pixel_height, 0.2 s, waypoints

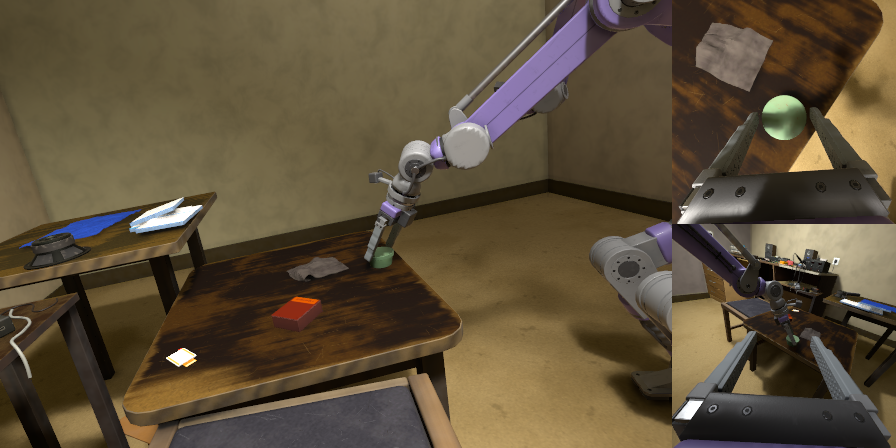R 345 112 1056, -73 17 -66, -68 -7 73, 80. L 52 324 880, -39 85 35, 66 0 75, 76. Camera 363, -4 27 96, 99 16 0

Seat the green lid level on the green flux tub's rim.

R472133250 L379248038500500500504
